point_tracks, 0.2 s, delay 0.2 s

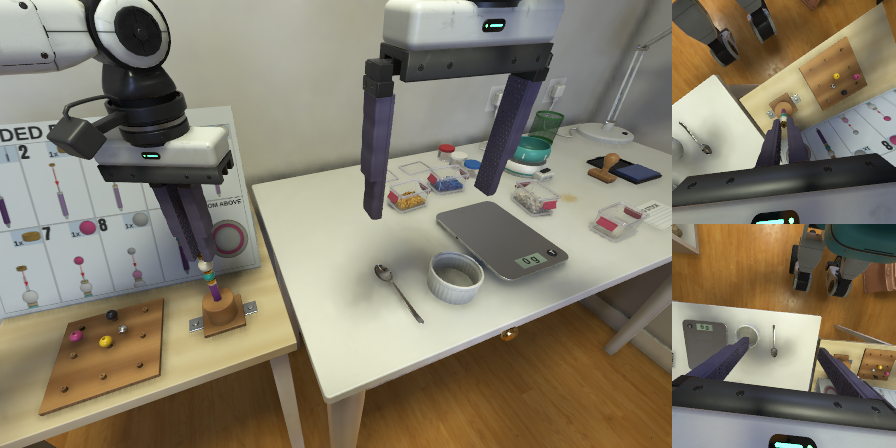R 103 -34 328, 0 79 61, -95 20 -25, 128. L -186 36 425, 0 79 61, -100 -3 3, 11. Base. Camera 1197, 0 -79 -61
0: (460.4, 66.8, 0.255)
1: (489.4, 179.8, 0.347)
2: (368.2, 203.5, 0.310)
10: (171.2, 171.0, 0.351)
11: (188.2, 248.5, 0.425)
12: (210.7, 249.2, 0.424)
base: (0.000, 0.000, 0.000)

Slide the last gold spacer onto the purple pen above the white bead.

10: (172.3, 174.6, 0.354)
11: (184.5, 250.8, 0.428)
12: (216.1, 251.8, 0.427)
